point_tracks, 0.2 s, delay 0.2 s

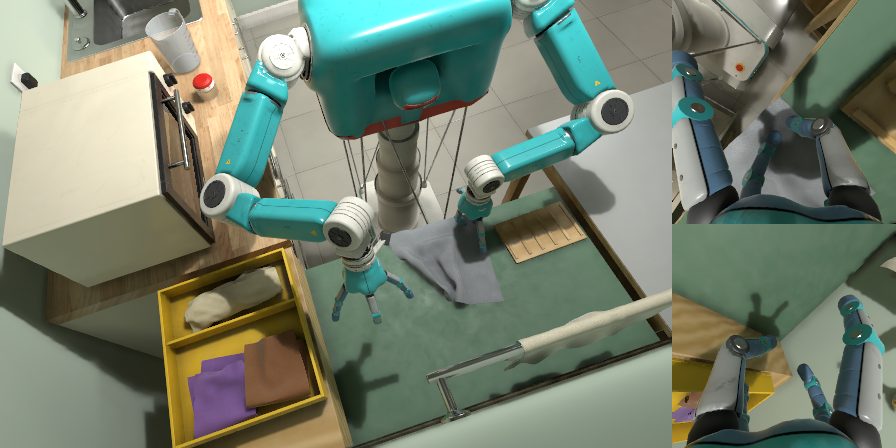R 72 161 795, 24 76 61, 17 58 -80, 38, tips 0 -20 123, 76 0 121, 0 32 123, -76 0 122. L 366 -7 1097, 14 49 86, 98 -21 -4, 12, tips 0 12 123, 96 0 108, 0 -13 123, -96 0 109. Base. Camera 1773, -14 -46 -88
0: (359.3, 262.0, 0.722)
1: (367.9, 294.0, 0.818)
2: (375.1, 315.8, 0.772)
3: (0.000, -0.020, 0.123)
4: (0.076, 0.000, 0.121)
5: (0.000, 0.032, 0.123)
6: (-0.076, 0.000, 0.122)
10: (476.2, 196.4, 0.994)
11: (474.9, 219.1, 1.097)
12: (463.4, 221.6, 1.098)
13: (0.000, 0.012, 0.123)
14: (0.096, 0.000, 0.108)
15: (0.000, -0.013, 0.123)
16: (-0.096, 0.000, 0.109)
base: (0.000, 0.000, 0.000)

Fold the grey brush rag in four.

0: (359.3, 262.1, 0.722)
1: (368.0, 294.0, 0.818)
2: (375.2, 315.9, 0.772)
4: (0.075, 0.000, 0.122)
5: (0.000, 0.031, 0.123)
10: (474.1, 193.6, 1.002)
11: (474.0, 215.3, 1.106)
12: (460.9, 218.9, 1.107)
13: (0.000, 0.015, 0.125)
14: (0.097, 0.000, 0.108)
15: (0.000, -0.015, 0.125)
16: (-0.096, 0.000, 0.108)
